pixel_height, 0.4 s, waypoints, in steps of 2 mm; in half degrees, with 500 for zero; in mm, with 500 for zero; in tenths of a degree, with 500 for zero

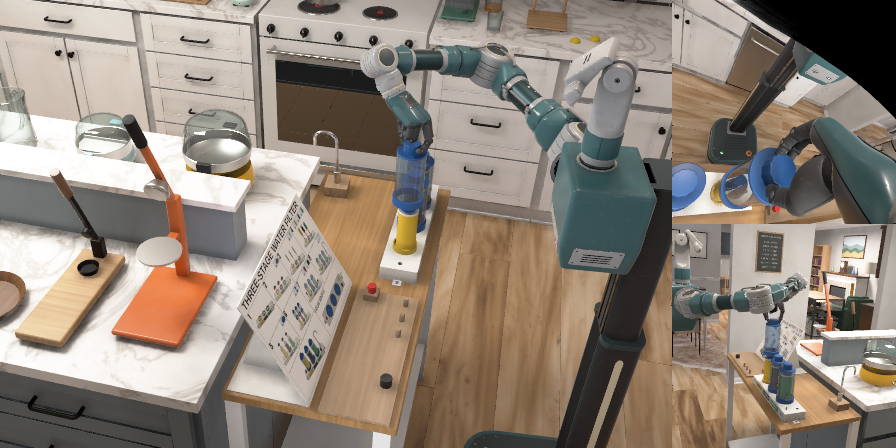R 205 962 1604, 0 100 0, 78 0 -63, 34, tips 16 21 124, 24 70 125, 6 71 125, -10 43 56, -22 42 51. Base. Camera 2185, 1 60 80, 100 -2 0

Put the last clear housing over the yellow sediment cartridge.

R410172571500489501485t502522495i499489497m500489496r500500500l500500500 B500500500
